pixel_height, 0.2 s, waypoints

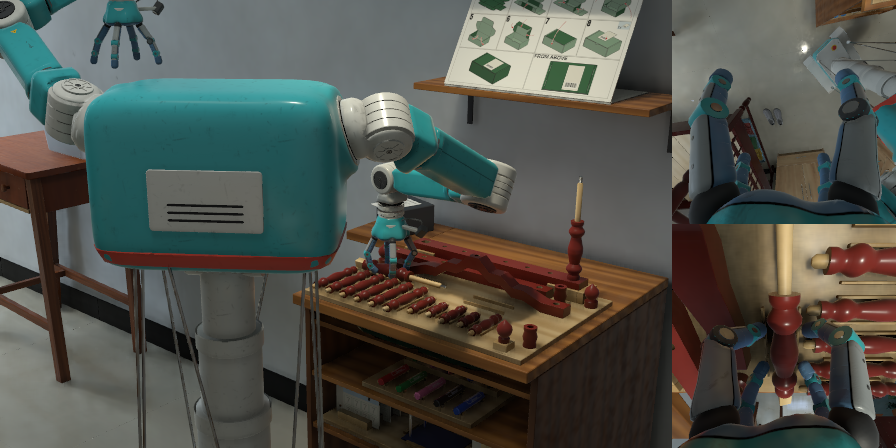R 119 710 1936, 0 100 0, -100 0 -6, 54, tips 0 -34 123, 34 0 123, 0 33 123, -34 0 123. L -463 242 2004, 0 100 0, 99 0 -11, 126, tips 0 73 123, 73 0 123, 0 -73 123, -73 0 123. Base. Camera 746, 0 30 95, 100 1 0

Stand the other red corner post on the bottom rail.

R389267037500500500499t500502500i497500500m500498500r502500500 L125058505 B500500500
